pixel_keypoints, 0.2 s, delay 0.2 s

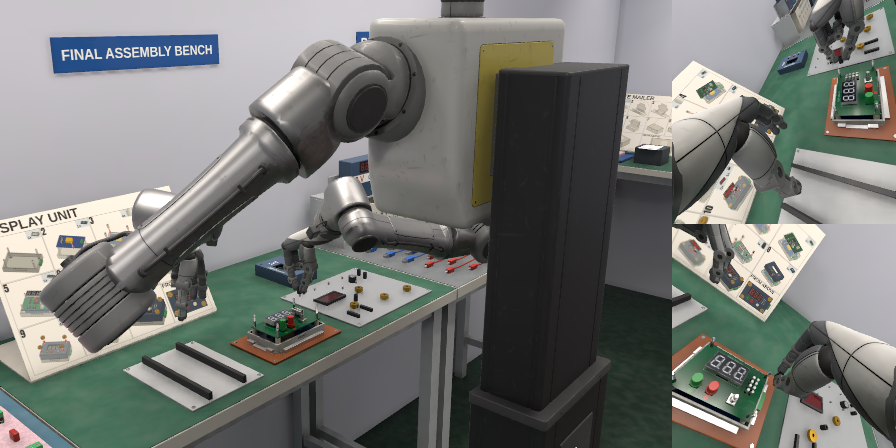R -76 127 1429, -3 95 32, -73 -24 64, 0, tips 17 40 134, 17 61 135, 7 48 68, -11 46 60. L -274 148 1299, 0 96 28, -3 28 -96, 84, tips 11 -1 133, 26 -101 135, 7 -101 135, -11 -43 71. Base. Camera 1418, 0 -96 -28

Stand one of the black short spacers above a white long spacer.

R426520450430608449422601453t500508497i501492497m500500500r500499500 L352525500348633498362600502t500500500i500500500m500500500r500500500 B500500500
